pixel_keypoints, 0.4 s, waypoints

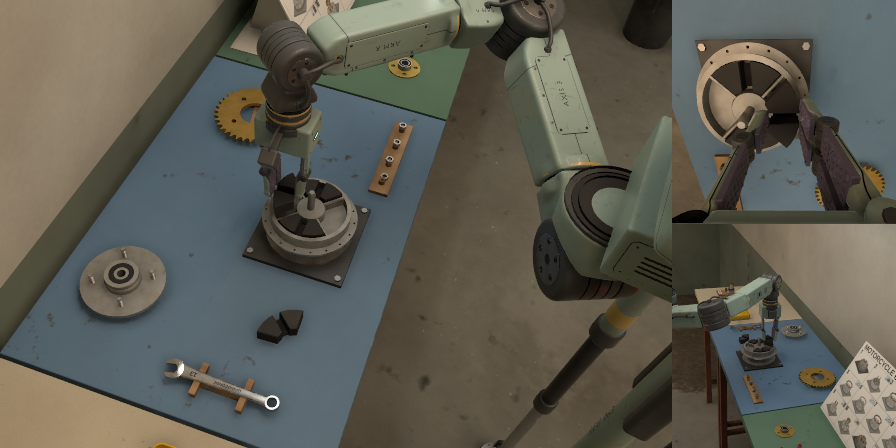R -78 -64 1046, -8 61 79, -94 -30 14, 32. Base. Camera 903, 8 -61 -79

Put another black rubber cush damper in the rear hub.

R452355502464445502436431502 B500500500
